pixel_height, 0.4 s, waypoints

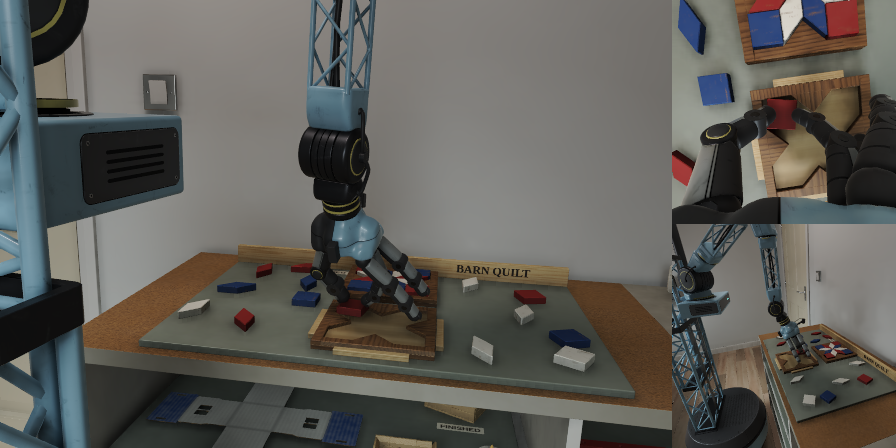R 41 333 963, 15 91 38, 93 0 -36, 21, tips 0 -23 176, 30 114 166, 0 21 178, -30 114 166. Camera 391, 1 21 98, 100 -2 0

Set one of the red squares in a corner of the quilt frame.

R352292057500476500485t500502500i500500499m500495498r500500499
